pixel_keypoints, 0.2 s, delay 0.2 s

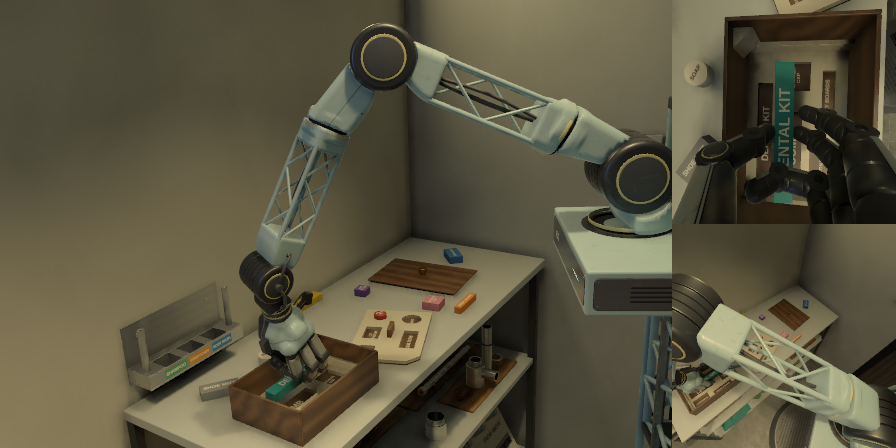R -85 317 1508, 18 78 60, 80 24 -55, 22, tips 0 -23 176, 30 27 178, 0 21 180, -30 -25 119. Camera 838, -6 -95 -31

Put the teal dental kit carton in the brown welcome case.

R449672505456724502466732507t500505499i500500500m500493498r500500501
